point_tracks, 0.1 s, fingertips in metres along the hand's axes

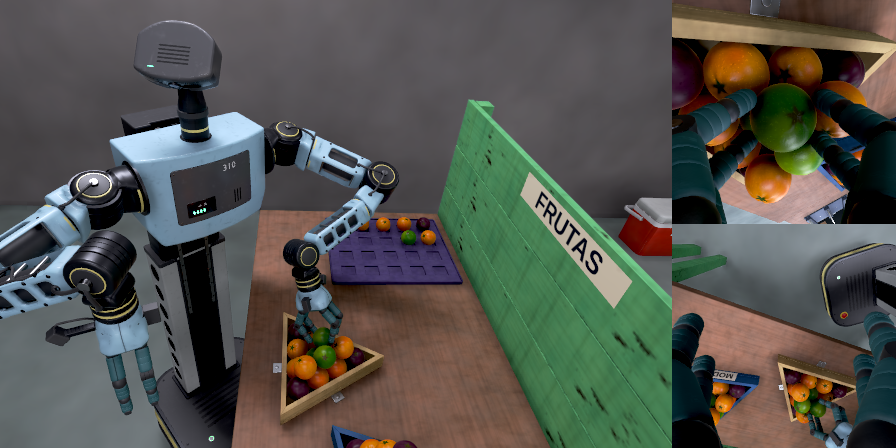R -324 231 673, -8 81 58, -44 -55 71, 112, tips 19 -66 131, 19 66 131, -19 66 131, -19 -66 131. L -34 276 1046, 22 93 29, 93 -11 -36, 40, tips 19 29 131, 19 -27 130, -19 -29 131, -19 29 131. Base. Camera 928, 8 -81 -58
0: (118.0, 315.0, 0.603)
1: (139.0, 400.2, 0.626)
2: (130.9, 335.4, 0.720)
3 thumb: (0.019, -0.066, 0.131)
4 index: (0.019, 0.066, 0.131)
5 middle: (-0.019, 0.066, 0.131)
6 ring: (-0.019, -0.066, 0.131)
10: (310.1, 290.7, 1.011)
11: (332.4, 332.6, 1.035)
12: (310.6, 332.9, 1.056)
13 thumb: (0.019, 0.029, 0.131)
14 index: (0.019, -0.027, 0.130)
15 middle: (-0.019, -0.029, 0.131)
16 ring: (-0.019, 0.029, 0.131)
base: (0.000, 0.000, 0.000)

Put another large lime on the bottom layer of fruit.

0: (118.1, 314.9, 0.603)
1: (139.0, 400.2, 0.626)
2: (130.9, 335.4, 0.719)
10: (310.0, 285.1, 1.004)
11: (333.1, 327.4, 1.028)
12: (309.7, 327.9, 1.050)
14 index: (0.019, -0.031, 0.131)
